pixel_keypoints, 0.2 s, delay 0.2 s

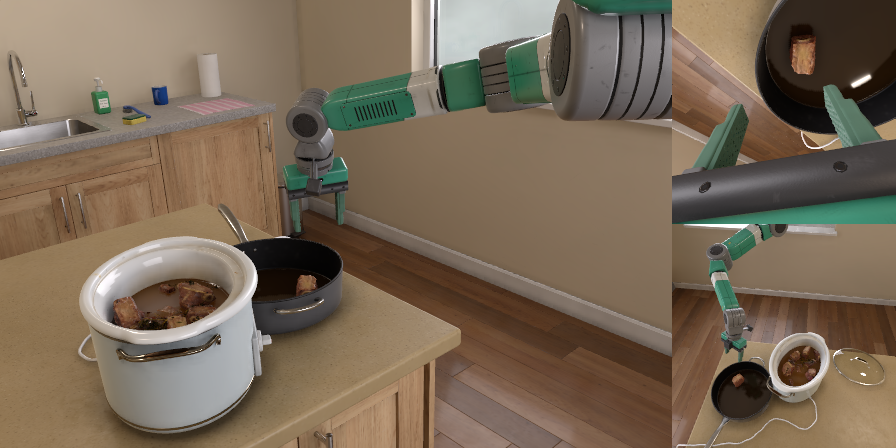R -34 -7 1215, 4 80 60, -97 17 -17, 72. Base. Camera 640, -4 -93 -37

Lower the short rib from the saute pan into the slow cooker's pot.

R463444523491514521447522530 B500500500
